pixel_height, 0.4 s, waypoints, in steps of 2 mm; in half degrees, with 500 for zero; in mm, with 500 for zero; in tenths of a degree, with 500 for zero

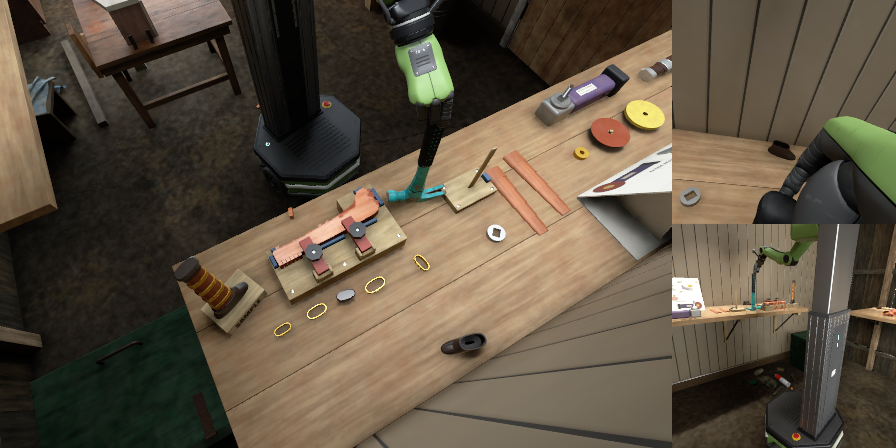R 176 490 445, 30 95 5, 15 0 -99, 14, tips 16 25 125, 15 64 126, 7 44 66, -10 42 58. Base. Camera 1623, -1 90 43, 100 1 0

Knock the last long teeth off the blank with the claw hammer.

R438115566500500500507t500494500i500505500m500500500r500500499 B500500500
